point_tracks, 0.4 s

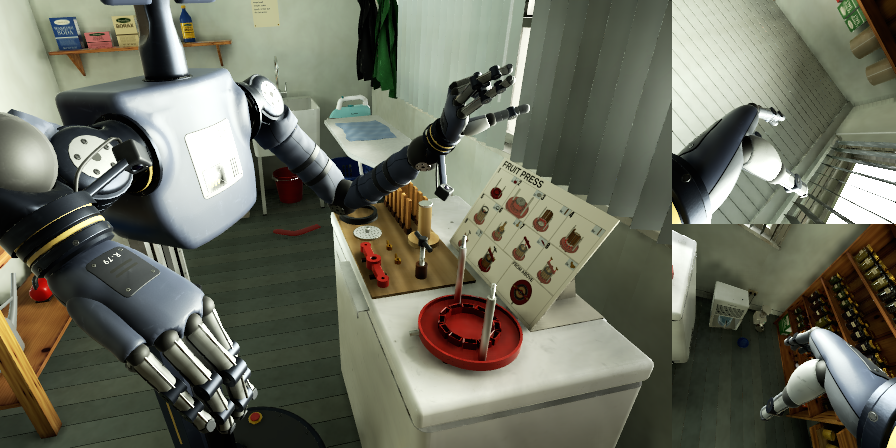R -133 135 361, 5 89 46, 93 13 -33, 96, tips 15 -12 123, 21 106 124, 4 106 125, -13 107 122, -28 104 102. L 280 -203 639, 81 -28 -52, 58 18 79, 96, tips 15 12 123, 24 -105 124, 6 -106 125, -10 -40 66, -21 -39 60. Base. Camera 667, -5 -89 -46
0: (150.5, 261.2, 0.305)
1: (134.9, 359.6, 0.380)
2: (241.3, 392.5, 0.341)
3: (0.015, -0.012, 0.123)
4: (0.021, 0.106, 0.124)
5: (0.004, 0.106, 0.125)
6: (-0.013, 0.107, 0.122)
7: (-0.028, 0.104, 0.102)
10: (441.1, 124.4, 0.702)
11: (521.0, 108.4, 0.685)
12: (503.8, 76.1, 0.593)
13: (0.015, 0.012, 0.123)
14: (0.024, -0.105, 0.124)
15: (0.006, -0.106, 0.125)
16: (-0.010, -0.040, 0.066)
17: (-0.021, -0.039, 0.060)
base: (0.000, 0.000, 0.000)

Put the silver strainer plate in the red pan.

0: (150.3, 261.8, 0.305)
1: (134.7, 360.0, 0.380)
2: (241.0, 393.0, 0.342)
10: (432.2, 116.9, 0.830)
11: (487.1, 146.5, 0.848)
12: (501.1, 98.8, 0.758)
16: (-0.010, -0.040, 0.067)
